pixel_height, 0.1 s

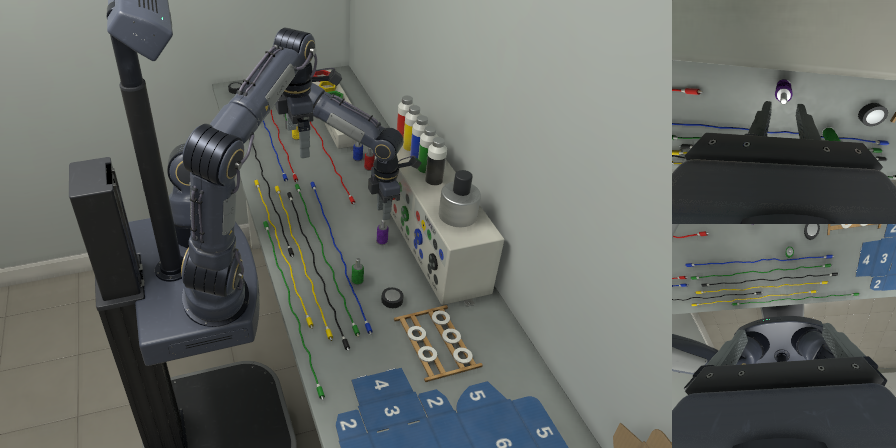R -86 830 1281, 0 100 0, 29 0 -96, 110. L 136 1182 1451, 0 100 0, 28 0 -96, 35. Base. Camera 1301, 0 65 76, 100 0 0

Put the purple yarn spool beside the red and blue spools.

L383213106 B500500500
